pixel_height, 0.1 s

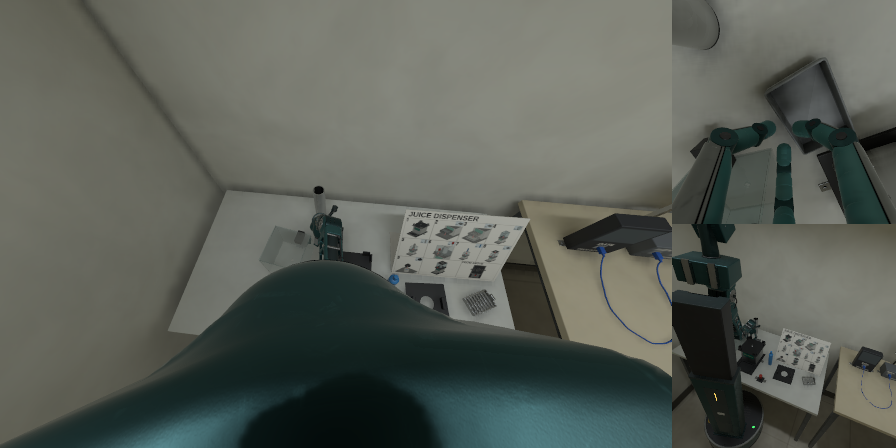R -52 884 404, 0 100 0, 48 0 -88, 24, tips 0 -20 153, 18 10 152, -18 10 152. Base. Camera 930, 0 88 47, 100 0 0

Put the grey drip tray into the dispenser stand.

R323239029501500500501i500500500m500500500 B500500500
